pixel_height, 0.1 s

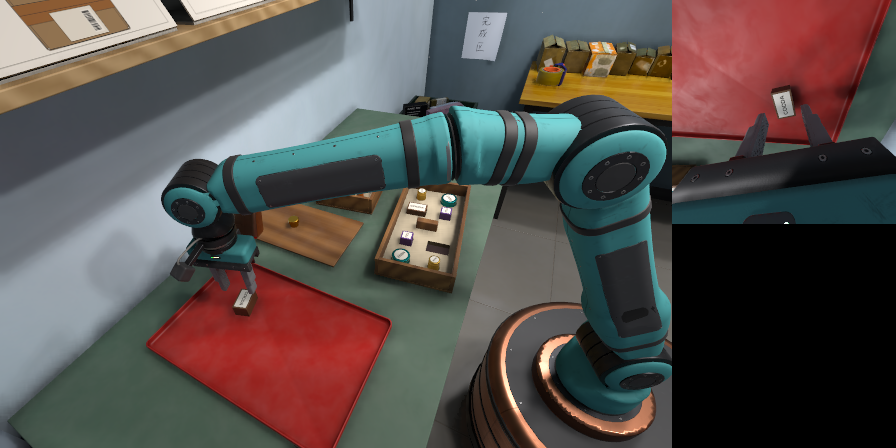R -231 509 410, 0 100 0, -98 0 19, 47. Base. Camera 584, -5 66 75, 100 7 0

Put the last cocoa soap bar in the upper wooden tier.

R240291052
